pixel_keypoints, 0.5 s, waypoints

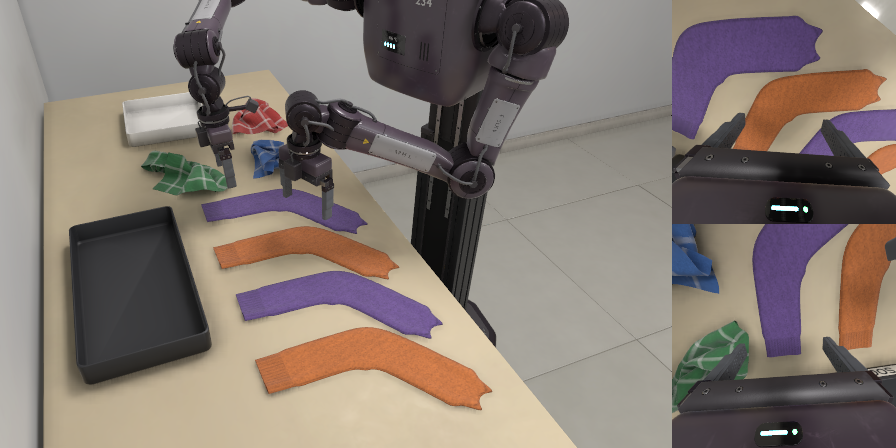R -255 -122 1338, 9 83 55, 35 49 -80, 110. L -62 -47 1232, 0 80 60, 72 41 -55, 110. Base. Camera 803, 0 -80 -60

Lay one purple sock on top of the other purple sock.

R376348488377399491389440495 L468392500492484500449449500 B500500500
